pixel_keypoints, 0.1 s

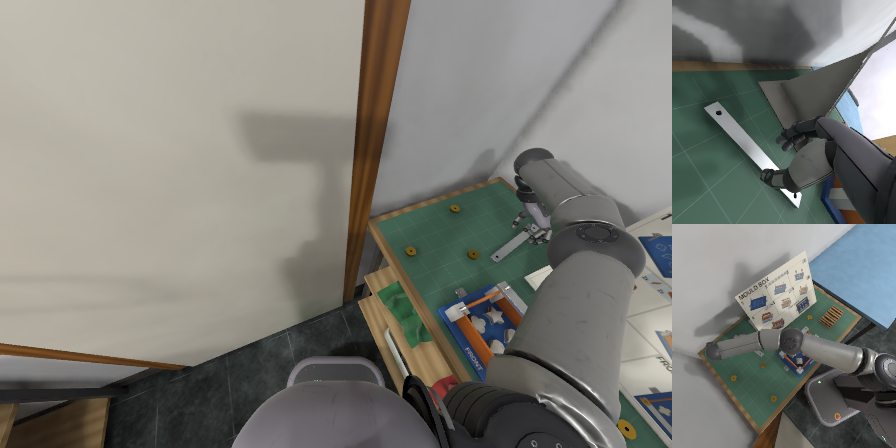R 520 23 619, 0 59 81, 55 68 -49, 36, tips 12 15 105, 20 64 106, 5 64 105, -9 34 56. Base. Head 0 54. Camera 1351, 0 -58 -81

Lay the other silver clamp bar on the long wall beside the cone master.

R717474522672504521694528516t500500500i500500500m500500500r500500500 B500500500
